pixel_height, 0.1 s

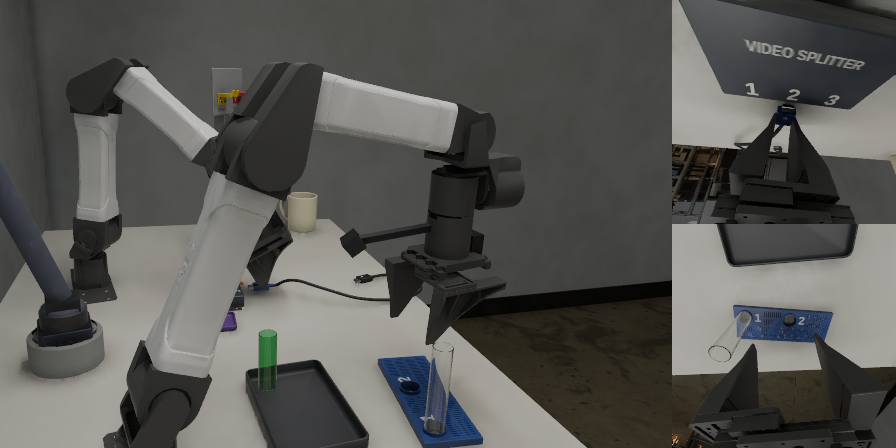R 112 312 656, 0 100 3, -48 -3 88, 75. L -129 409 1011, 44 88 18, -29 -5 96, 20. Camera 432, 1 27 96, 100 -4 0

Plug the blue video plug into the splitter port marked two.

R411321120 L260281024500500500490
